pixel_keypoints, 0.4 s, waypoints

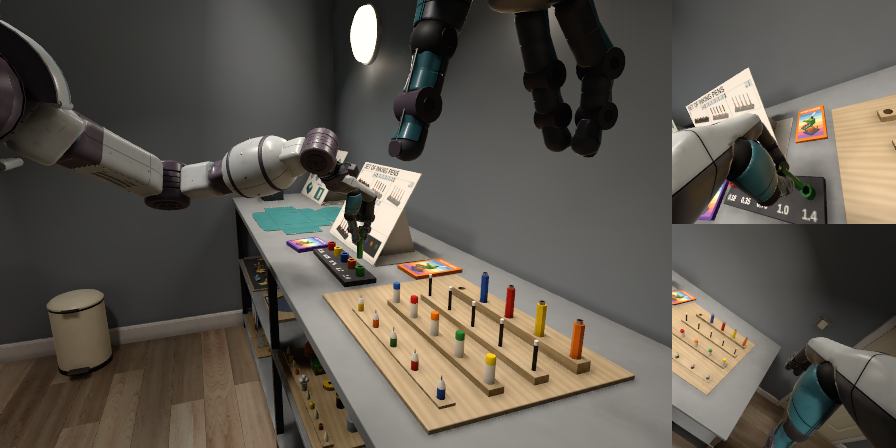R 115 -66 307, 2 97 24, 93 -10 35, 119, tips 21 -14 152, 30 130 154, 6 130 155. L 62 25 1109, 3 97 25, -66 21 -72, 0, tips 21 -43 153, 24 -72 155, 9 -55 80. Base. Camera 415, -2 -97 -23

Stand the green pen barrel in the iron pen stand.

R671110498575365497729358498 L522447502519517499526514504t502486496i502512496m500500500 B500500500
